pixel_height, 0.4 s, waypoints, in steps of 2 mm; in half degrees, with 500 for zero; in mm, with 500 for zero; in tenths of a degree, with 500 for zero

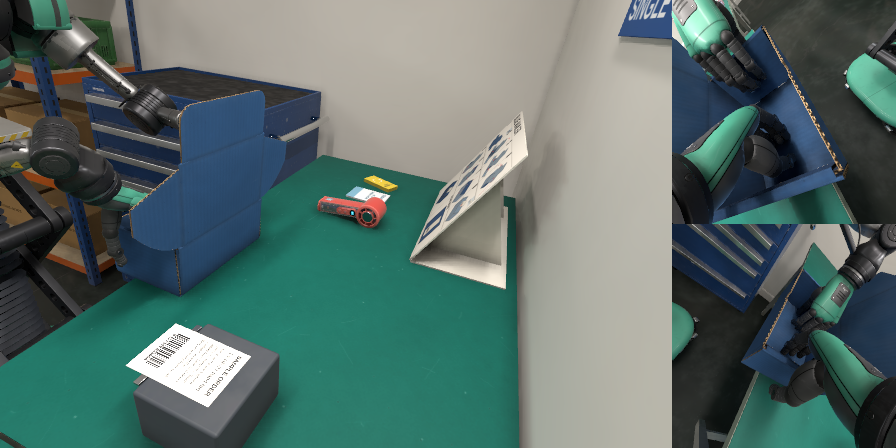R -299 385 552, 1 100 -9, 45 8 89, 57, tips 15 17 124, 21 84 125, 4 93 125, -12 97 122, -28 79 109. L -214 424 704, 6 99 15, 34 -16 93, 22, tips 15 -29 124, 21 -65 125, 4 -66 125, -13 -66 122, -28 -68 109. Base. Camera 1244, 4 48 88, 100 -9 0

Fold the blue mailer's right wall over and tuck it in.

R148258423492500484497t500502500i500499500m500500500r500500500l500492500 L214234404501500499512t500500500i501479502m500500500r500500500l500500500 B500500500
